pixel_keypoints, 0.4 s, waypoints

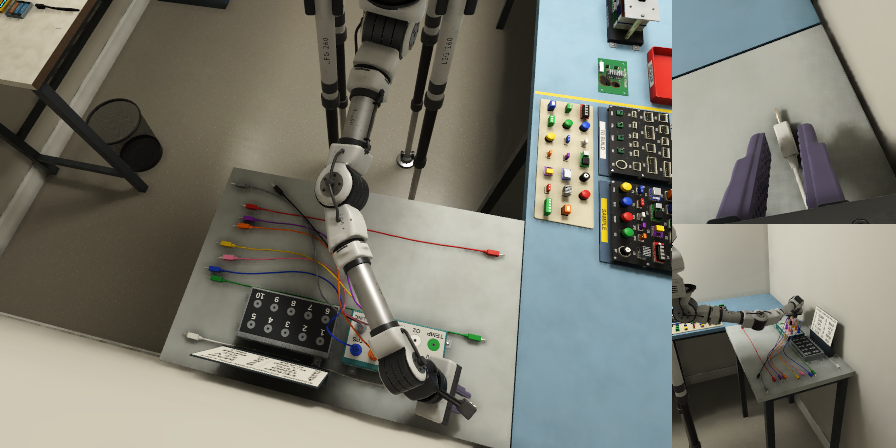R 257 363 828, 64 50 58, -36 87 -35, 22. Base. Camera 952, -5 -40 -92

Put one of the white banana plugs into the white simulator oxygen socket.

R598741523629750520623780521
